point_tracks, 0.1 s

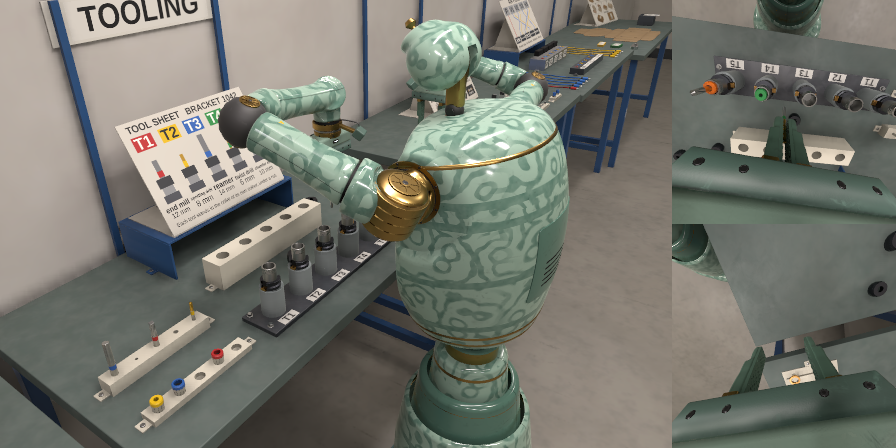R 286 -307 1643, 3 88 48, -78 -28 56, 54. L -14 -105 1323, 4 88 48, -67 38 -64, 5. Base. Camera 1602, -4 -88 -48
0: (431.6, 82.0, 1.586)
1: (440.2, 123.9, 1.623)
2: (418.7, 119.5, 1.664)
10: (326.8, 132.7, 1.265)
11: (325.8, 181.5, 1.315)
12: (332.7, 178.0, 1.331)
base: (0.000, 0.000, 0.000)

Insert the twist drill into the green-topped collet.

0: (431.6, 82.0, 1.586)
1: (440.2, 123.9, 1.622)
2: (418.7, 119.5, 1.664)
10: (338.7, 131.3, 1.291)
11: (338.2, 178.7, 1.343)
12: (343.5, 175.9, 1.356)
